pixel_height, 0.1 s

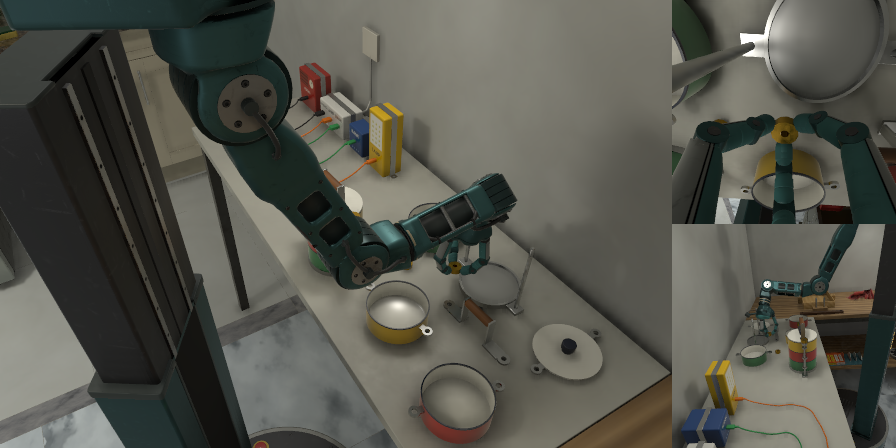R 216 790 763, -9 100 -1, 3 -1 -100, 22, tips 0 -19 152, 17 10 152, -17 10 152. Base. Camera 860, -2 66 75, 100 4 0

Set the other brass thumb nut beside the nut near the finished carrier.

R440262065502538502485t500507497i490493495m510496495
